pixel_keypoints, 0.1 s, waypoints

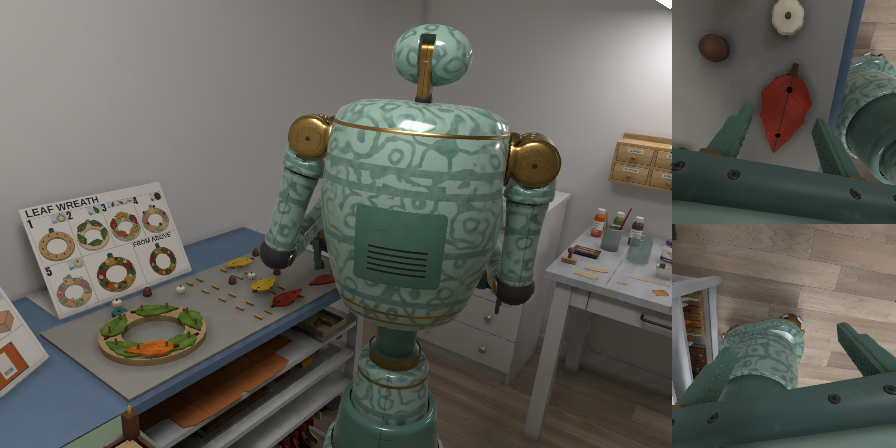R 424 248 1595, -6 94 33, 97 14 -22, 110. L -33 144 1644, -5 94 34, 67 28 -69, 65. Base. Camera 1530, 6 -94 -33

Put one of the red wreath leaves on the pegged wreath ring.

R644567500 L490522502498582502480567502 B500500499
